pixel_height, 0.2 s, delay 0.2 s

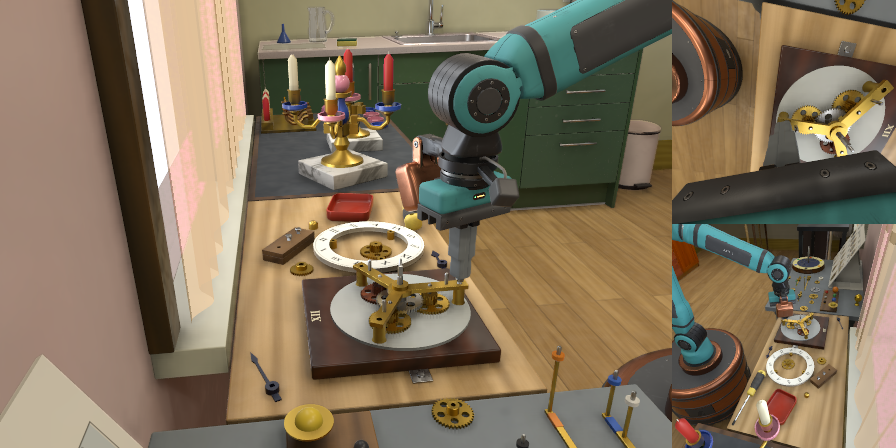R 153 341 644, 0 100 0, -88 0 -48, 0. Camera 417, -1 39 92, 100 3 0

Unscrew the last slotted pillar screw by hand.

R459269072500590499501
